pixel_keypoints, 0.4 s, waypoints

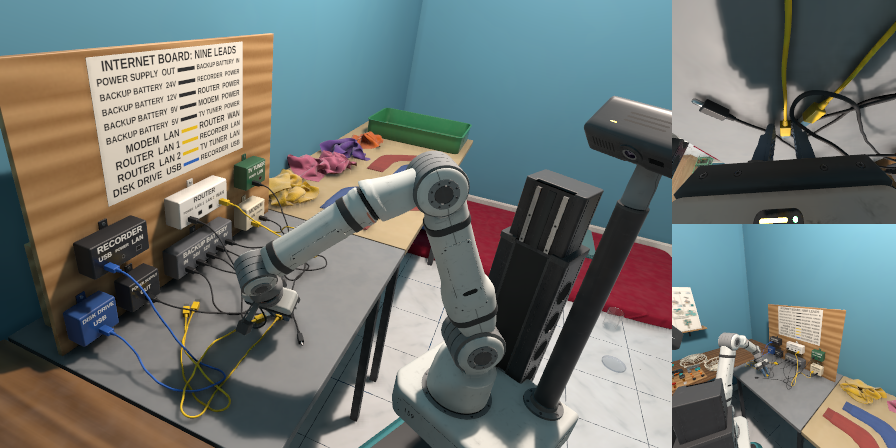R -129 207 1040, 10 51 85, -93 -24 26, 24. Base. Camera 1457, 10 -88 -47

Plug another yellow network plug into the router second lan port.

R432602500448634503440629497 B500500500
